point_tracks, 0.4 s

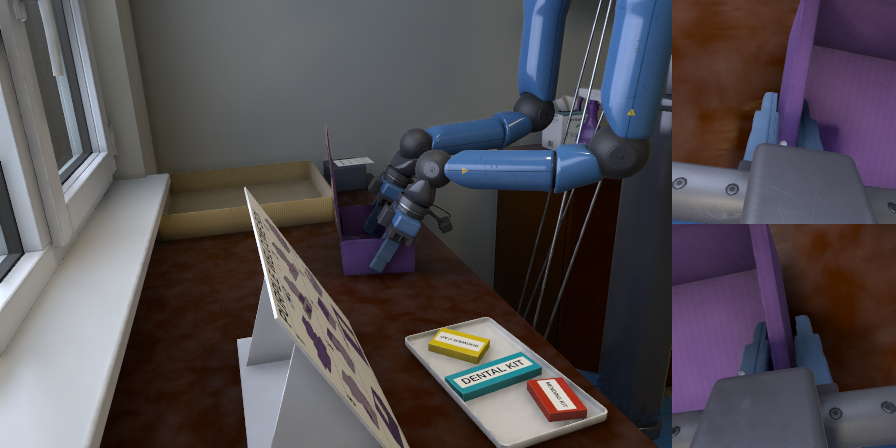R 80 4 1368, -47 83 29, -2 -34 94, 21. L 85 79 1162, -48 83 29, -2 -35 94, 13. Base. Camera 503, -5 -94 -34
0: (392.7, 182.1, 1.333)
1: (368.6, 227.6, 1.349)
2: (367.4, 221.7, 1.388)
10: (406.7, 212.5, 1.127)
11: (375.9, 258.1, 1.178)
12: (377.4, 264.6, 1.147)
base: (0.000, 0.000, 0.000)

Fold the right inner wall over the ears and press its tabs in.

0: (394.1, 184.4, 1.334)
1: (368.8, 229.2, 1.349)
2: (367.5, 223.2, 1.388)
10: (407.0, 215.9, 1.127)
11: (375.3, 261.9, 1.171)
12: (376.1, 265.9, 1.153)
